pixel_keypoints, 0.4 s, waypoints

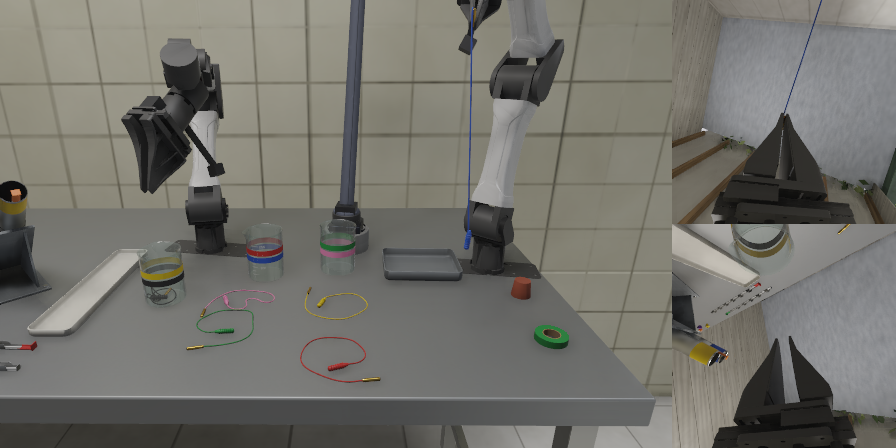R -306 -62 759, -35 80 -49, 89 12 -43, 14. L 181 -265 606, -34 70 -63, 93 17 -31, 4. Camera 1260, 0 -94 -34

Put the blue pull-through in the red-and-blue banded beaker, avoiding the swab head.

R351365500307441500322443500 L603152510565212548554212555
